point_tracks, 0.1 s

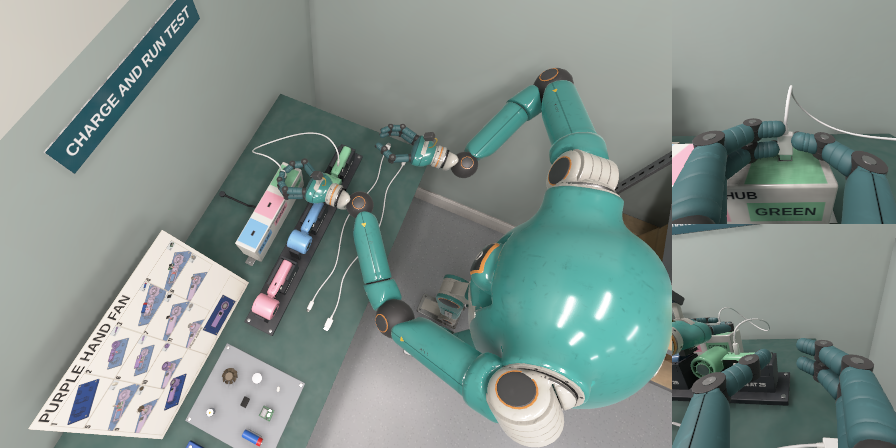R 133 -238 1028, -94 -32 11, 34 -88 33, 27, tips 0 -23 145, 12 22 146, -12 21 146. L -150 -139 995, -91 -38 18, 42 -82 38, 8, tips 0 16 129, 12 -7 130, -12 -11 131. Base. Camera 1012, 1 -35 -94
0: (423.2, 151.5, 1.015)
1: (379.6, 145.6, 1.020)
2: (384.6, 132.1, 1.036)
3: (0.000, -0.023, 0.145)
4: (0.012, 0.022, 0.146)
5: (-0.012, 0.021, 0.146)
10: (319.7, 188.2, 0.973)
11: (282.7, 168.1, 1.000)
12: (277.8, 176.0, 0.989)
13: (0.000, 0.016, 0.129)
14: (0.012, -0.007, 0.130)
15: (-0.012, -0.011, 0.131)
base: (0.000, 0.000, 0.000)

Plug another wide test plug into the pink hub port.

0: (423.1, 151.4, 1.015)
1: (379.6, 145.4, 1.020)
2: (384.5, 132.0, 1.036)
5: (-0.012, 0.021, 0.147)
10: (319.8, 189.7, 0.980)
11: (282.3, 171.0, 1.006)
12: (278.9, 176.6, 0.998)
13: (0.000, 0.007, 0.124)
14: (0.012, 0.000, 0.126)
15: (-0.012, -0.002, 0.126)
